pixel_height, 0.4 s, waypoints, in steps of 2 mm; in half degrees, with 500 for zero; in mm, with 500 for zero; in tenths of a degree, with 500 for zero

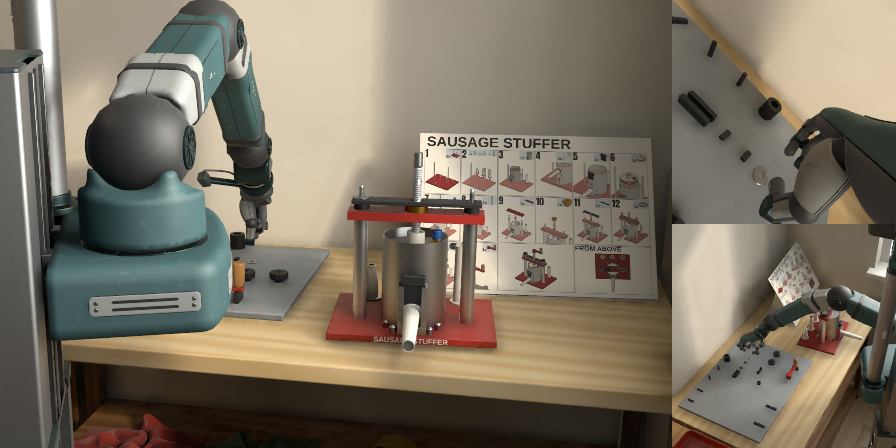R -152 492 1750, 0 100 -1, 10 1 99, 19, tips 17 23 107, 17 70 108, 7 43 74. Base. Camera 1391, 0 25 97, 100 -1 0

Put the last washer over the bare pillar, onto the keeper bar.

R253264428501500500499t501500500i500500500m500500500 B500500500
